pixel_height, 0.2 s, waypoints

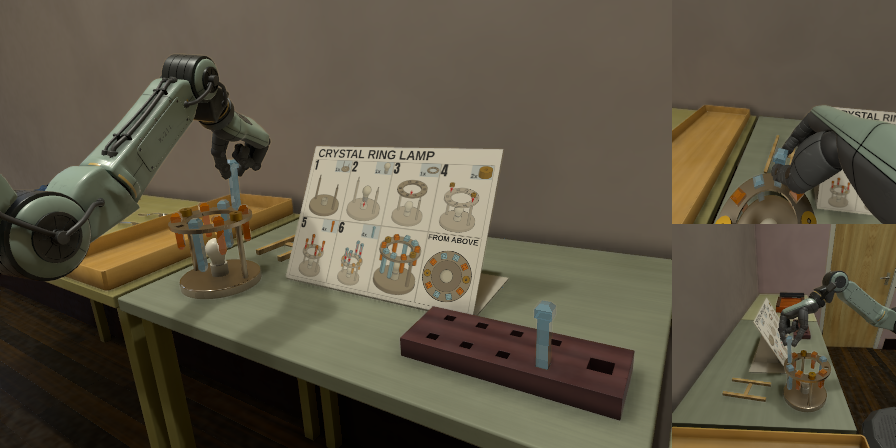R -227 172 991, -34 85 39, 75 -1 66, 1, tips 22 42 147, 21 71 149, 8 54 76, -14 52 67. Base. Camera 397, -3 29 96, 100 9 0

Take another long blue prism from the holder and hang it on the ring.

R235184195500500500499t500505499i501494498m500500500r500500500 B500500500
